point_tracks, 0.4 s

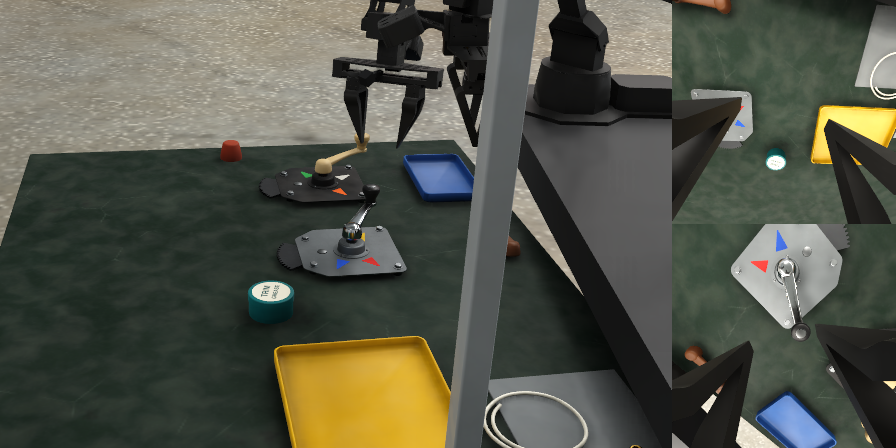R 64 -123 1269, -8 95 29, -95 -16 28, 50. L 161 -115 1075, 0 91 42, -2 42 -91, 66. Camera 1354, 3 -90 -44
0: (388.2, 49.7, 1.235)
1: (404.3, 139.1, 1.259)
2: (356.5, 132.4, 1.279)
10: (477.1, 26.2, 1.025)
11: (474.6, 138.8, 1.036)
12: (466.1, 115.3, 1.114)

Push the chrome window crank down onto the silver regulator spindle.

done
